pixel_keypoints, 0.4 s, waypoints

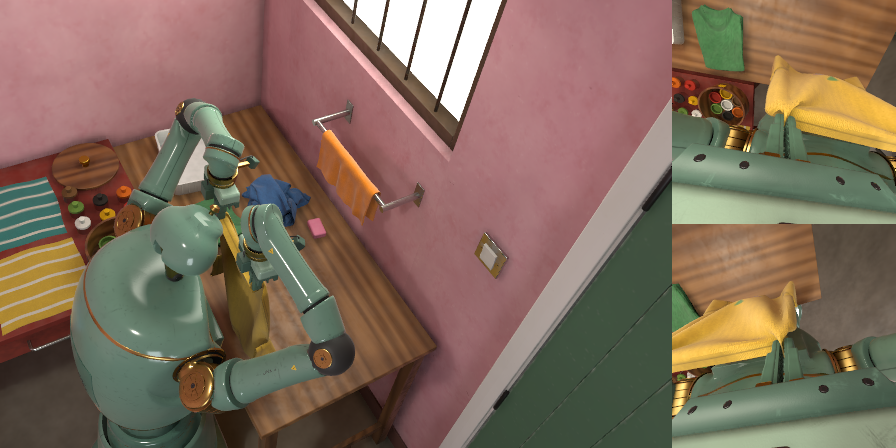R -181 133 1457, -16 64 75, 45 72 -52, 4. L -283 -27 1574, -18 63 76, 45 74 -50, 4. Base. Camera 1672, 12 -63 -77

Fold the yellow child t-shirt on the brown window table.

R423538500416578501422594499 L386432500387489499381474501 B500500500
